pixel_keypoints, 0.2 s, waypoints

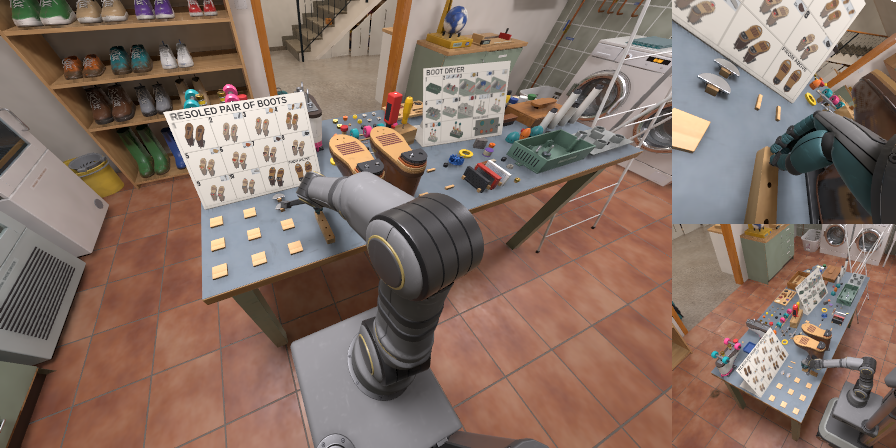R -55 -45 706, 0 61 79, 6 -79 61, 1, tips 13 33 104, 20 45 106, 5 47 106. Base. Head -22 50. Camera 552, 0 -64 -77

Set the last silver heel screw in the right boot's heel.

R479434500481479504482476496t500505499i499497499m500496499 B500500500 E500500
